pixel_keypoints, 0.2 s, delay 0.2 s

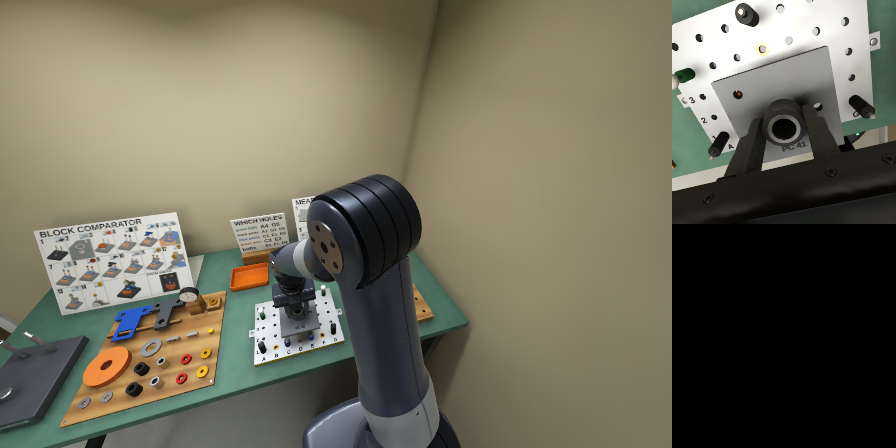R -114 261 671, 0 79 61, 97 -16 20, 40. Base. Camera 706, 0 -79 -61

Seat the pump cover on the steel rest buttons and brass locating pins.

R453598496455635502462633490 B500500500
